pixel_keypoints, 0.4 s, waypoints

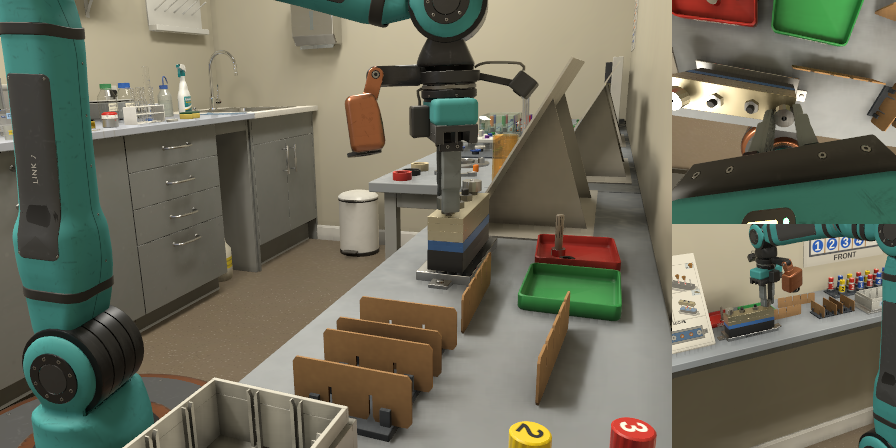R 137 -30 702, 4 97 24, -3 24 -97, 26. Camera 244, -4 -97 -24

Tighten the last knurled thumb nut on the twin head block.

R612312499595456505627468493
